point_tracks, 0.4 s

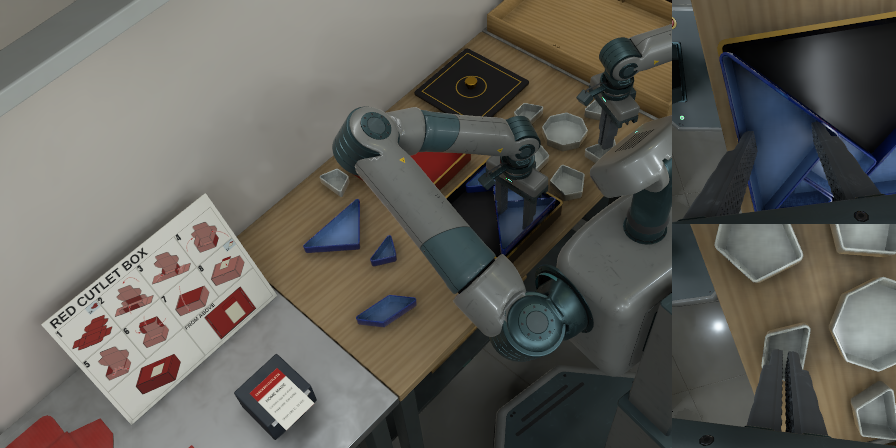R 633 -193 1870, 15 58 80, -32 -74 60, 5. L 400 -19 1783, 15 58 80, -68 -52 51, 59. Base. Camera 2419, -15 -58 -80
0: (611.4, 104.7, 1.774)
1: (607.6, 144.1, 1.862)
2: (602.1, 137.0, 1.877)
10: (515.4, 181.1, 1.687)
11: (499.9, 205.5, 1.803)
12: (528.2, 223.8, 1.763)
base: (0.000, 0.000, 0.000)

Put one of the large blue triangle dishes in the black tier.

0: (609.5, 114.4, 1.799)
1: (606.1, 153.2, 1.887)
2: (600.1, 145.3, 1.903)
10: (516.1, 189.5, 1.712)
11: (500.2, 212.7, 1.829)
12: (529.2, 231.6, 1.786)
